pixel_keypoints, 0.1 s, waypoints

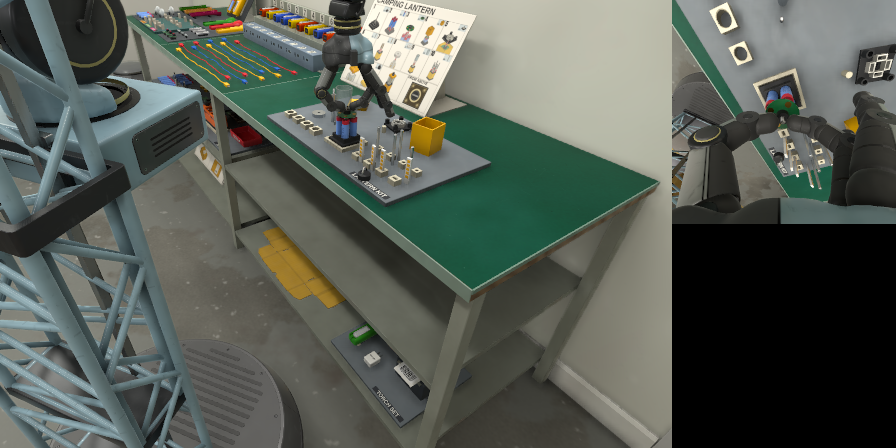R 29 -279 1022, 2 80 60, 98 -14 15, 9, tips 0 -19 158, 30 98 176, 0 14 160, -30 98 176. Camera 1288, 2 -80 -60

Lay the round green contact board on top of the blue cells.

R511257505507333505515332504t500504498i500500500m500493497r500500500
